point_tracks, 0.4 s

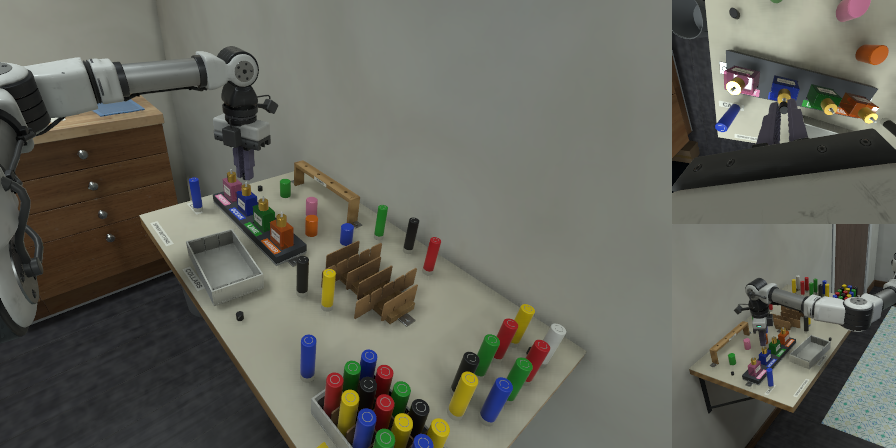R -203 -115 853, -7 83 56, 91 28 -31, 12. Base. Camera 521, 7 -82 -56
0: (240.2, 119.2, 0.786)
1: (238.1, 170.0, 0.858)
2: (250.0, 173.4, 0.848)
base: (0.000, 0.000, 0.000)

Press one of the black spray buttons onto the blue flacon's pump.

0: (240.3, 122.3, 0.788)
1: (240.4, 173.3, 0.859)
2: (247.9, 175.5, 0.853)
